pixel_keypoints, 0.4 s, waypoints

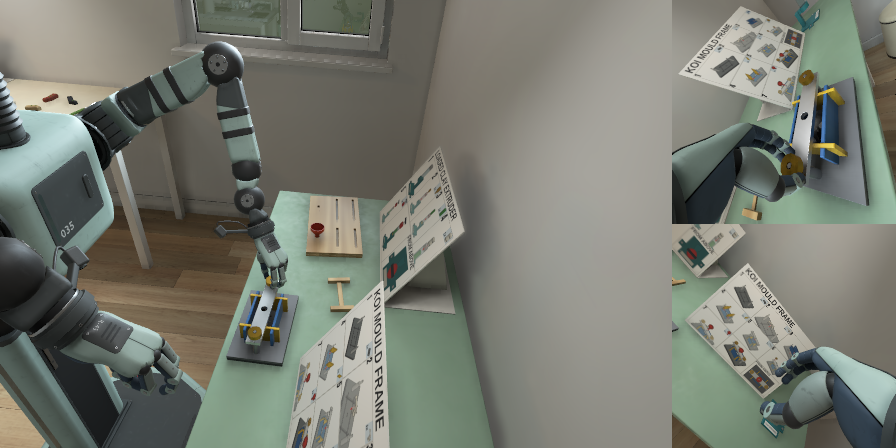R -231 190 498, -5 80 60, 99 10 -6, 34, tips 12 16 104, 20 63 105, 5 63 105, -8 34 55. L -157 136 985, -6 79 60, -66 -49 57, 22, tips 13 -21 104, 20 -55 105, 5 -56 105, -8 -35 47. Base. Camera 792, 6 -80 -60

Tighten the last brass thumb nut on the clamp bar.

R286633500289725500334734499t499500500i500500500m500500500r500500500 L434524502437576501434587503t499487497i499506499m499508498r500500500 B500500500
